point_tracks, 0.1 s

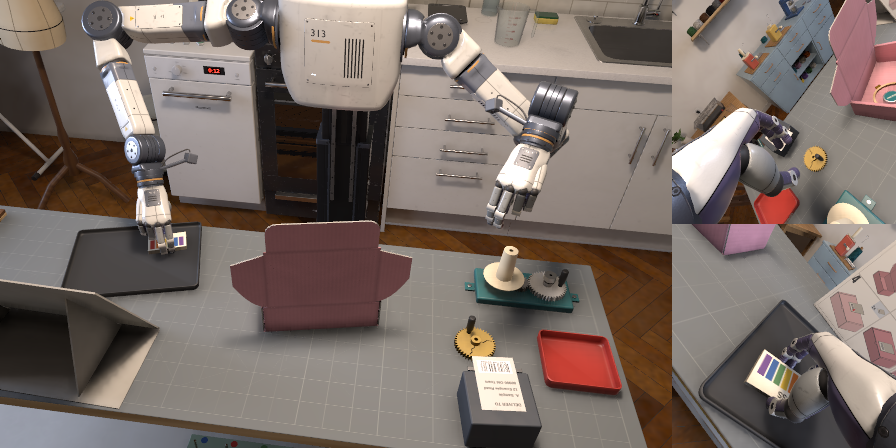R -410 39 1391, -2 77 64, 26 62 -74, 49, tips 15 15 124, 23 80 125, 6 79 125, -10 40 60, -21 40 54. L 314 -18 1090, -8 81 58, 53 -46 72, 35, tips 16 -22 124, 24 -72 125, 7 -72 125, -10 -40 66, -22 -39 59. Base. Camera 1802, 2 -77 -63
0: (157.6, 199.7, 1.315)
1: (165.8, 230.1, 1.417)
2: (166.9, 248.3, 1.366)
3: (0.015, 0.015, 0.124)
4: (0.023, 0.080, 0.125)
5: (0.006, 0.079, 0.125)
6: (-0.010, 0.040, 0.060)
7: (-0.021, 0.040, 0.054)
10: (516.1, 158.0, 1.021)
11: (504.4, 207.2, 1.110)
12: (495.1, 220.0, 1.071)
13: (0.016, -0.022, 0.124)
14: (0.024, -0.072, 0.125)
15: (0.007, -0.072, 0.125)
16: (-0.010, -0.040, 0.066)
17: (-0.022, -0.039, 0.059)
base: (0.000, 0.000, 0.000)

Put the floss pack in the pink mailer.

0: (157.1, 195.3, 1.306)
1: (165.6, 228.1, 1.403)
2: (166.4, 242.4, 1.362)
3: (0.016, 0.036, 0.121)
4: (0.023, 0.068, 0.124)
5: (0.006, 0.067, 0.123)
6: (-0.010, 0.040, 0.057)
7: (-0.021, 0.040, 0.053)
10: (516.0, 158.0, 1.021)
11: (504.3, 207.2, 1.110)
12: (495.1, 220.0, 1.071)
14: (0.024, -0.071, 0.125)
16: (-0.010, -0.040, 0.065)
17: (-0.021, -0.039, 0.058)
